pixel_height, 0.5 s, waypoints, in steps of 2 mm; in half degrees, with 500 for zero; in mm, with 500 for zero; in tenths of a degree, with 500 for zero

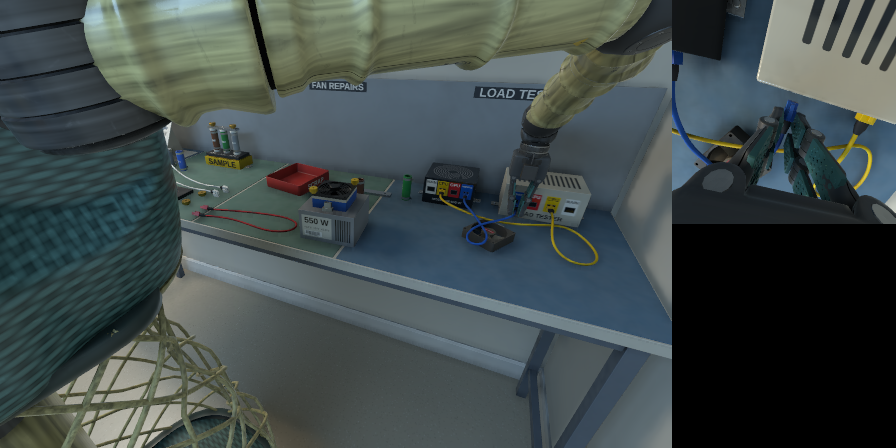R 480 409 785, -1 100 -1, 91 1 -41, 13. Base. Camera 1318, -1 50 86, 100 2 0

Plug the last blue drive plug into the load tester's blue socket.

R515202454500501499491 B500500500
